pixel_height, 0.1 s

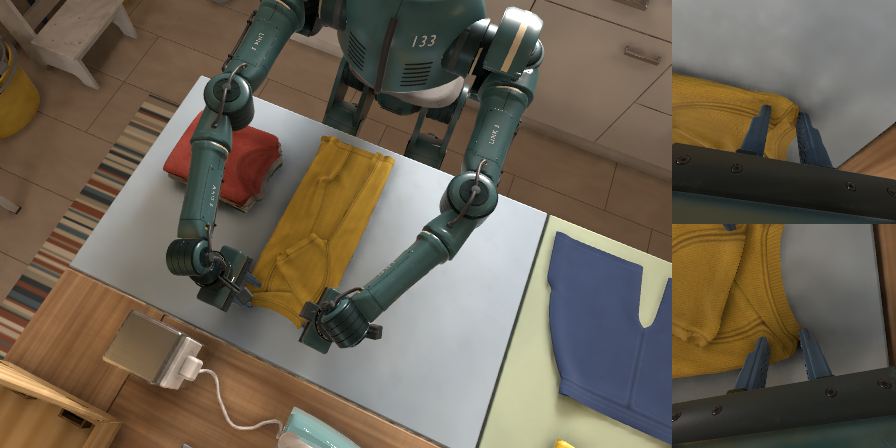R -154 961 230, 35 93 -7, -40 8 -91, 34. L -25 961 181, -28 93 22, -44 9 -90, 30. Base. Camera 978, 2 93 37, 100 -2 0

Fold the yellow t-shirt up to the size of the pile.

R249291014500500500491 L312316013500500499495 B500500500
